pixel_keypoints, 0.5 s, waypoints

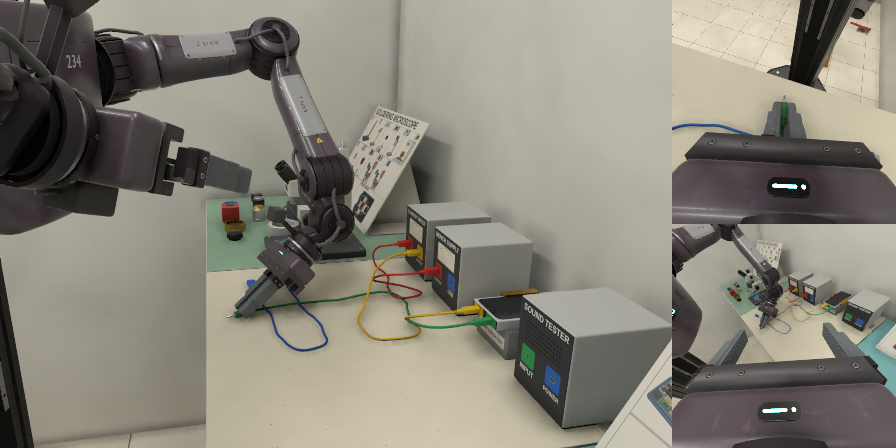R -133 -46 471, 32 6 94, 93 18 -33, 110. L -152 140 957, -69 70 -16, -46 -26 85, 9. Base. Camera 433, 0 -96 -30

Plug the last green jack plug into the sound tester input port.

R227371499277399499407433499 L471507474422588453429594462 B500500500
